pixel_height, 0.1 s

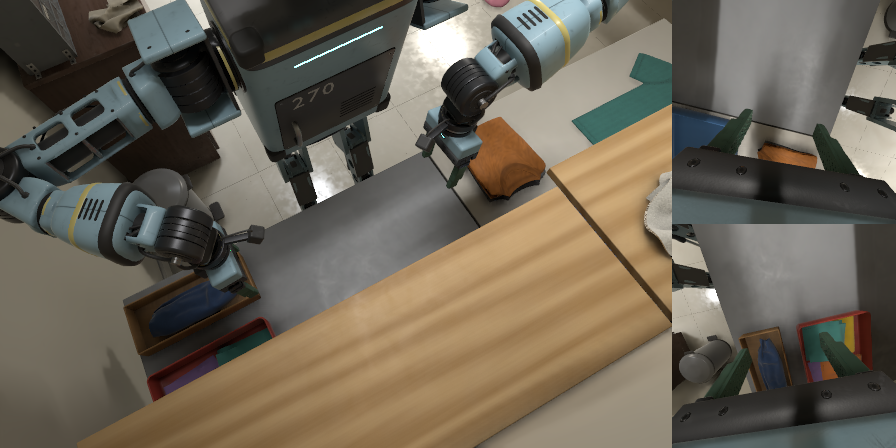R -228 769 216, 14 99 1, 47 -6 -88, 89. L 172 767 432, -7 99 -15, -46 10 88, 80. Base. Camera 1045, -5 93 37, 100 6 0

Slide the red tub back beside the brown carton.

R244266279500500499500 L439166278 B500500500
